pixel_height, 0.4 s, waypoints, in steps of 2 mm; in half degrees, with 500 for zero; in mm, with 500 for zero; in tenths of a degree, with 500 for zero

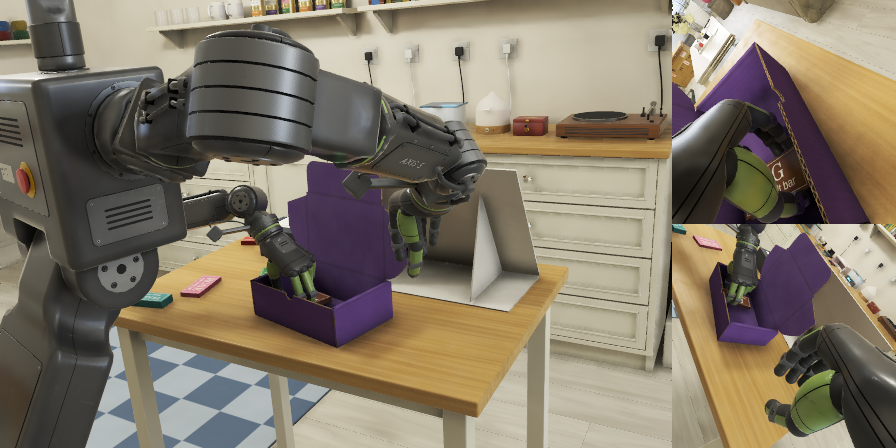R 75 313 834, -3 98 21, -17 -22 96, 26, tips 15 26 124, 21 67 126, 3 67 125, -12 68 121, -28 70 110. L -121 507 1152, 8 100 5, -70 2 71, 43, tips 15 -11 124, 24 -68 125, 7 -69 125, -10 -42 56, -22 -42 51. Base. Camera 1335, -2 29 96, 100 8 0

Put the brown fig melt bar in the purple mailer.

R407259511t500501500i501500500m500500500 L294309408500500500499t500501500i500499500m500499500r500500500l501500500 B500500500
